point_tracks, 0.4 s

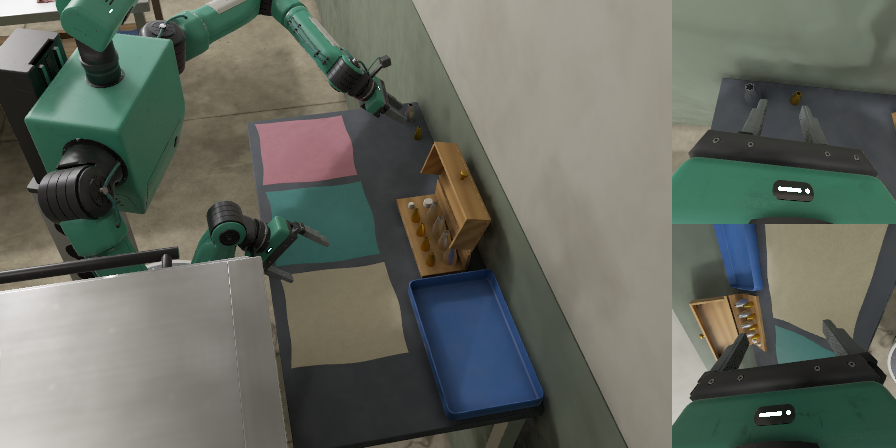R -66 76 1440, 71 36 60, -65 66 38, 110. L 176 -307 1851, 74 38 56, 10 76 -65, 49. Base. Camera 2126, 0 -66 -75
0: (260.5, 238.9, 1.368)
1: (323.8, 238.7, 1.416)
2: (285.4, 277.6, 1.464)
10: (367.8, 90.3, 1.785)
11: (401.0, 119.6, 1.829)
12: (396.9, 103.5, 1.873)
base: (0.000, 0.000, 0.000)

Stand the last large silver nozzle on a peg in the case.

0: (260.6, 239.0, 1.368)
1: (323.8, 238.8, 1.416)
2: (285.4, 277.6, 1.464)
10: (374.0, 84.5, 1.845)
11: (406.0, 112.9, 1.889)
12: (401.9, 97.4, 1.934)
